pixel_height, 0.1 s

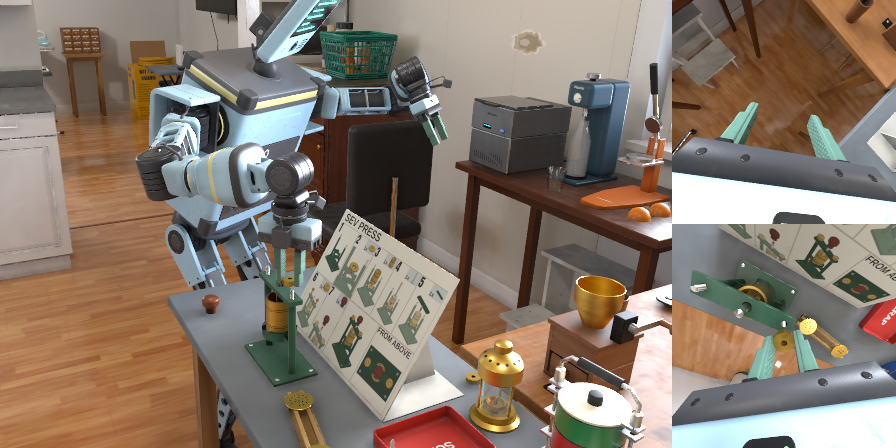R -77 538 1121, 0 100 -1, 92 0 -38, 27. L 309 419 1822, 44 87 -22, -45 0 -89, 70. Base. Camera 765, 1 35 94, 100 -2 0

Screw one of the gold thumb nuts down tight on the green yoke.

R291278221500500500473 L438137346 B500500500
